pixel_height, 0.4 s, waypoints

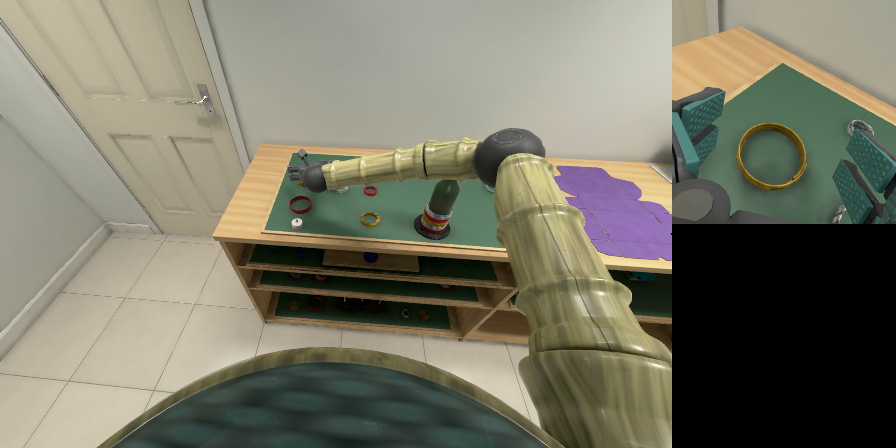R -114 599 825, -25 47 85, 96 0 28, 104. Base. Camera 686, 0 74 67, 100 0 0

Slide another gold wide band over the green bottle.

R305167088500500500500
